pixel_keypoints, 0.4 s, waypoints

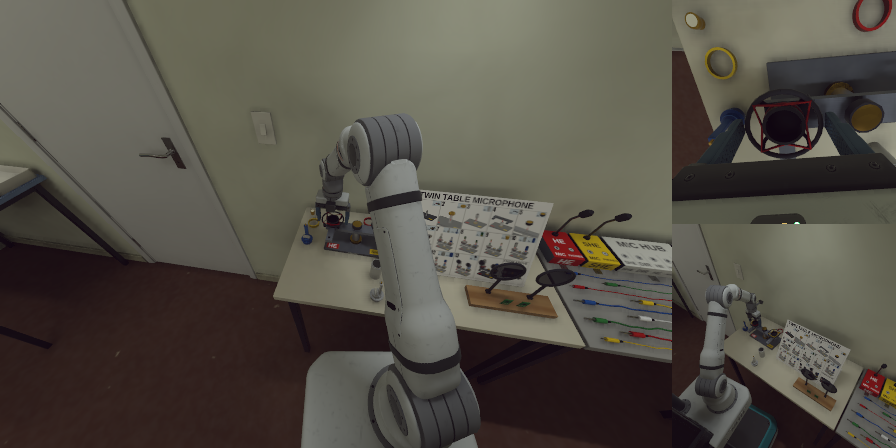R -12 -19 877, -1 68 73, 98 14 -12, 95. Base. Camera 739, 0 -69 -72

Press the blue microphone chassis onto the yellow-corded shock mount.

R496453496481487497511493496 B500500500
